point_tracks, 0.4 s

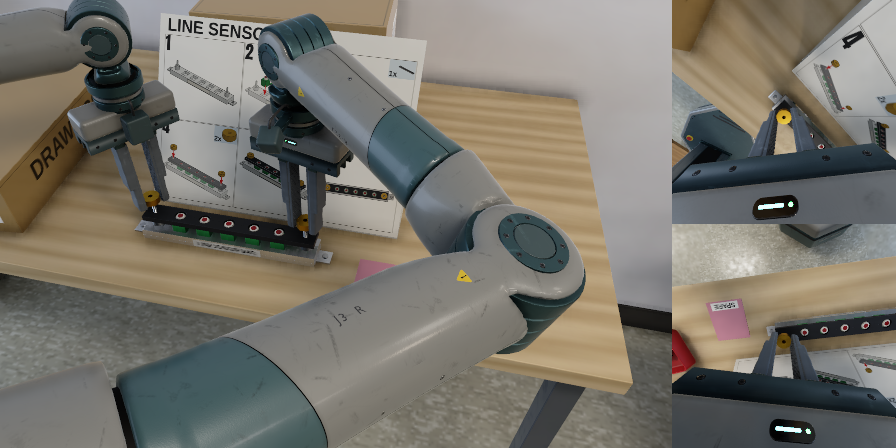R -45 -5 777, 0 73 69, -88 -33 34, 24. L -283 -43 814, 0 73 69, 75 -45 48, 25. Camera 604, 1 -73 -69
0: (300.8, 151.9, 0.695)
1: (317.2, 224.2, 0.770)
2: (291.2, 214.4, 0.785)
10: (128.8, 128.5, 0.732)
11: (163.0, 188.8, 0.825)
12: (135.7, 201.5, 0.803)

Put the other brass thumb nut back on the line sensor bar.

0: (300.2, 155.2, 0.697)
1: (309.5, 224.4, 0.776)
2: (297.7, 219.9, 0.782)
10: (129.8, 131.5, 0.735)
11: (156.3, 194.7, 0.822)
12: (144.3, 200.3, 0.813)
